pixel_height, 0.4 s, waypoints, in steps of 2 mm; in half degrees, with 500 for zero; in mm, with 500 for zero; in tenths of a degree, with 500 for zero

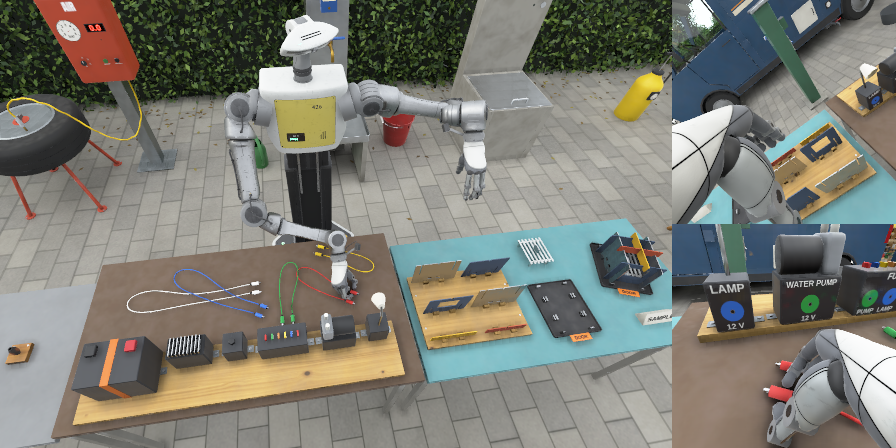R 78 1310 664, 50 84 -21, -39 0 -92, 11, tips 17 31 122, 18 70 124, 7 47 81, -11 43 71. L 440 871 854, 0 100 0, -13 0 99, 104, tips 9 10 133, 25 -112 135, 6 -113 135, -11 -113 131. Base. Camera 2114, 0 79 61, 100 -1 0

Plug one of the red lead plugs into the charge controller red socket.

R352292399500500500492t501505500i501492500m500500500r500500500 L461182622 B500500500
